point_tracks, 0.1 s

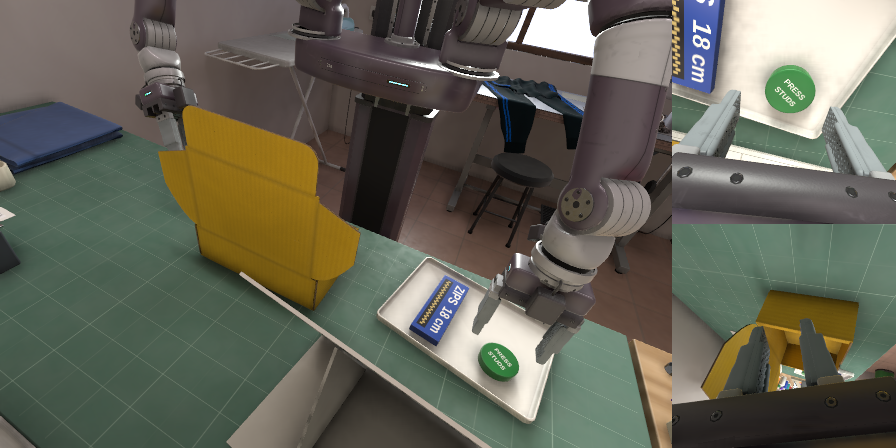R -292 -135 653, 23 97 8, 36 -16 92, 32. L 255 165 494, -18 83 53, 88 37 -28, 80. Base. Camera 1233, 12 -78 -62
0: (167.5, 91.1, 0.643)
1: (173.3, 152.8, 0.629)
2: (193.9, 153.7, 0.676)
10: (551.7, 274.6, 0.430)
11: (545.5, 352.3, 0.480)
12: (475.0, 320.3, 0.508)
base: (0.000, 0.000, 0.000)

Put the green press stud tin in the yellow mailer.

0: (167.5, 91.0, 0.644)
1: (173.2, 152.7, 0.629)
2: (193.9, 153.6, 0.677)
10: (546.7, 282.6, 0.441)
11: (541.1, 357.8, 0.490)
12: (472.2, 326.2, 0.519)
